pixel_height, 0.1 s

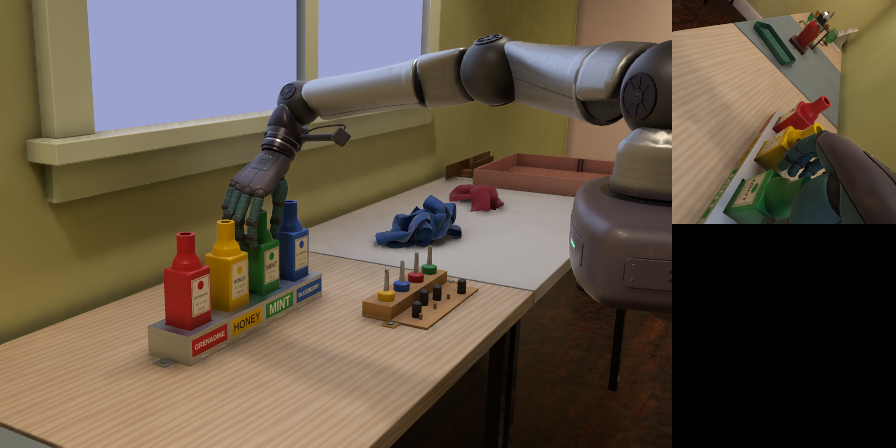R -119 317 1214, -8 100 5, -48 1 -87, 53, tips 15 11 124, 21 79 125, 4 80 126, -12 79 122, -28 78 109. Base. Camera 458, 0 24 97, 100 -1 0

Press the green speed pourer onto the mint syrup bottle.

R264203194500503500498t500502500i500500500m500499500r500500500l500503500 B500500500
